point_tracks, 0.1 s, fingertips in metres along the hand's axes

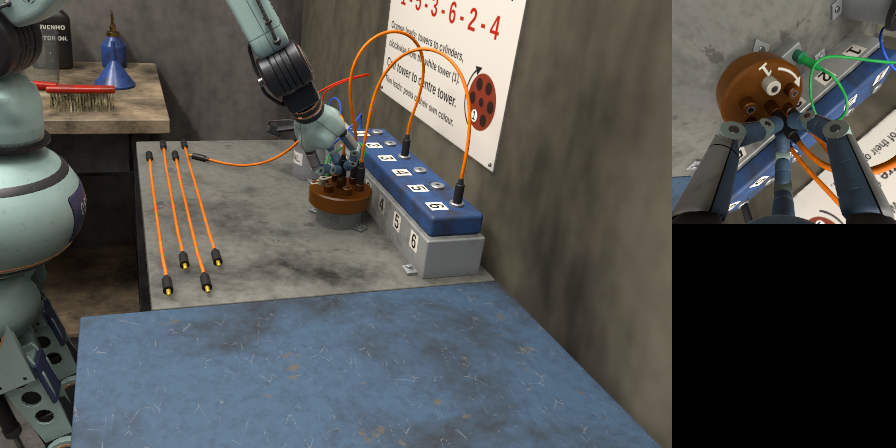R 8 -113 1267, 36 55 75, 61 -75 25, 9, tips 0 -10 144, 13 5 145, -13 5 145. Base. Camera 552, 8 -90 -42
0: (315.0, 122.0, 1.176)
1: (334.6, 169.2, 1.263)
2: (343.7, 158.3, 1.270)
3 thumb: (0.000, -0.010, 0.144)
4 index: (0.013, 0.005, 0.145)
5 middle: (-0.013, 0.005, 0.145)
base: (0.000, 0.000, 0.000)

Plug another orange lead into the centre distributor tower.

0: (314.8, 128.1, 1.181)
1: (335.4, 173.1, 1.269)
2: (341.8, 165.6, 1.274)
3 thumb: (0.000, -0.002, 0.141)
4 index: (-0.009, -0.002, 0.132)
5 middle: (0.008, -0.003, 0.133)
